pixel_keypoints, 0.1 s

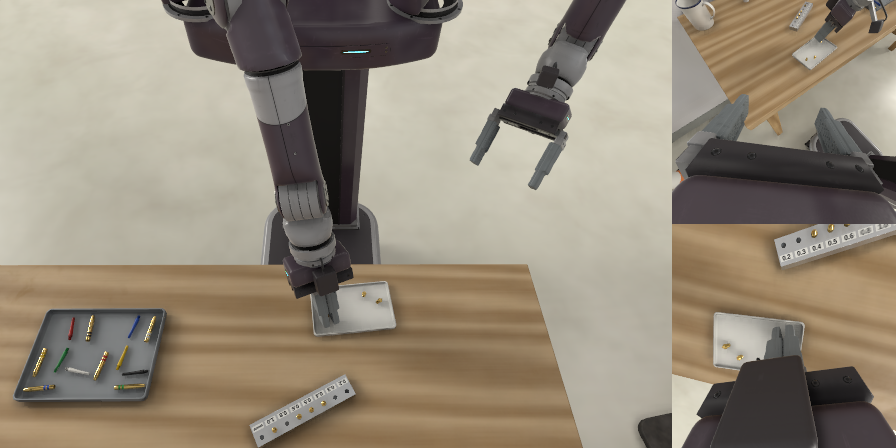R -13 152 746, 16 85 50, -92 31 -24, 6. L 280 -92 745, -44 89 15, -73 -45 52, 94. Camera 720, 1 -59 -81

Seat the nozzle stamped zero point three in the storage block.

R479546478498632479486639481 L703316500637397500700437500
